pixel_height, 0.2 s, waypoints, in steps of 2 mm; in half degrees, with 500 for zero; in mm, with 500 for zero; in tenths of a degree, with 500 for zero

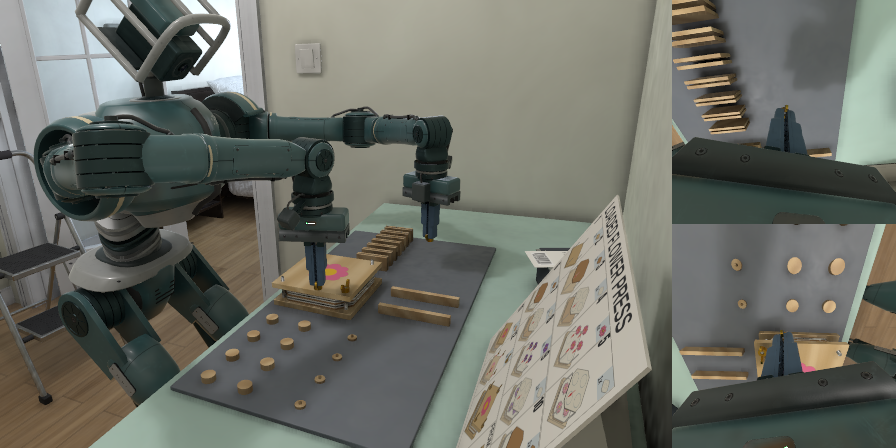R -46 378 798, 0 100 -1, -98 1 18, 3. L 183 379 1005, 0 100 1, 71 0 -70, 3. Base. Camera 1232, -1 33 94, 100 4 0

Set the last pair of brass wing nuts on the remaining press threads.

R286263428501524500497 L393237429500475501497 B500500500
